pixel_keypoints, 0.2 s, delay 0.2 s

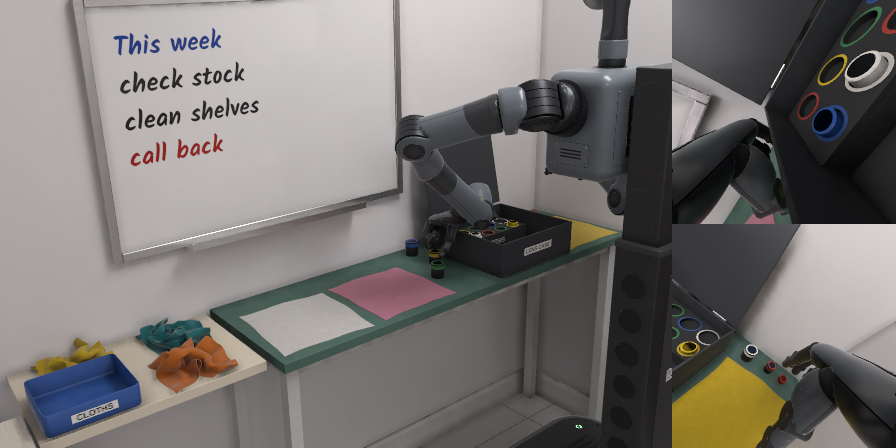R 743 -165 2184, 5 95 30, -58 -22 78, 96, tips 17 -13 122, 29 106 123, 6 107 125, -18 107 121. L 294 75 2001, -32 93 20, 52 35 -78, 29, tips 17 -15 123, 26 -78 125, 6 -43 75, -13 -40 67. Base. Camera 740, -5 -95 -30

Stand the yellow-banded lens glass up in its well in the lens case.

L611483501603543499591533503t500500500i500500500m500500500r500500499 B500500500
